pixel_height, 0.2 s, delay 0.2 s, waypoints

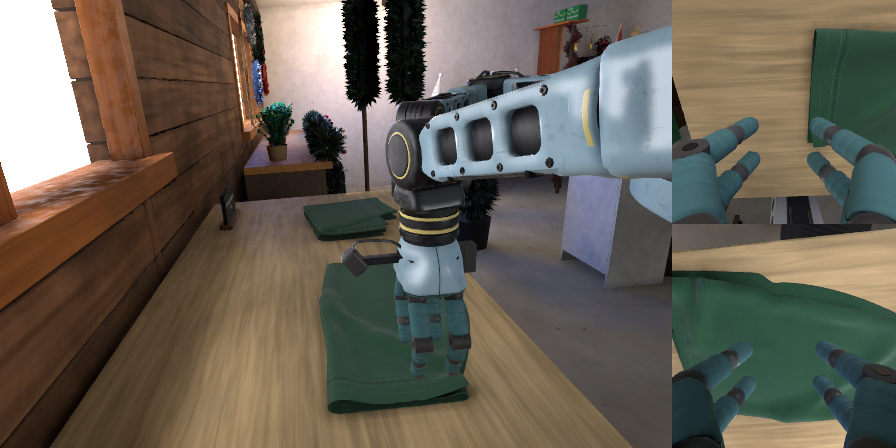R 141 287 737, 0 100 0, 2 0 -100, 55, tips 19 -36 131, 19 36 131, -19 36 131, -19 -36 131. L 86 287 410, 0 100 1, -6 -1 100, 45, tips 19 31 131, 19 -31 131, -19 -31 131, -19 31 131. Base. Camera 412, -2 31 95, 100 6 0

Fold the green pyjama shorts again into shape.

R421241125500500501501t500499500i500501500m500500500r500499500 L427345126500500500499t500500500i500500500m500500500r500500500 B545471518
